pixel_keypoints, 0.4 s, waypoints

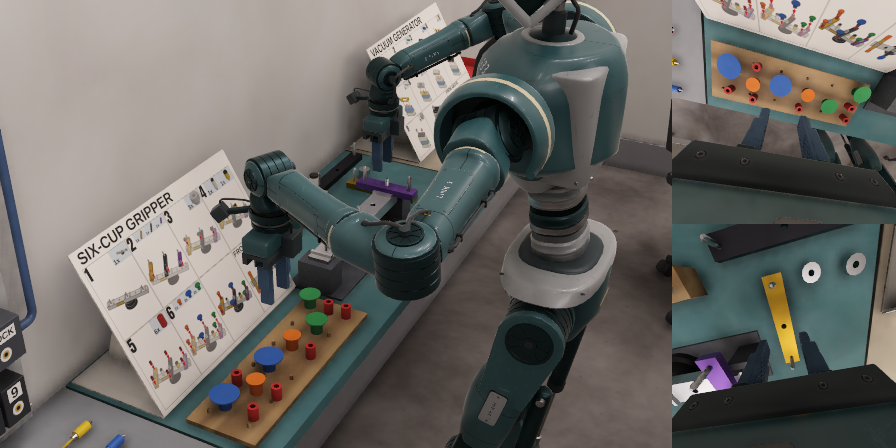R 105 -141 2114, 1 87 50, 47 -45 76, 42. L -98 104 1517, 1 86 51, 45 -46 77, 40. Base. Camera 1027, 0 -86 -50

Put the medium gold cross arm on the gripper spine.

R546338503539420503551403503 L435500500448582500430610500
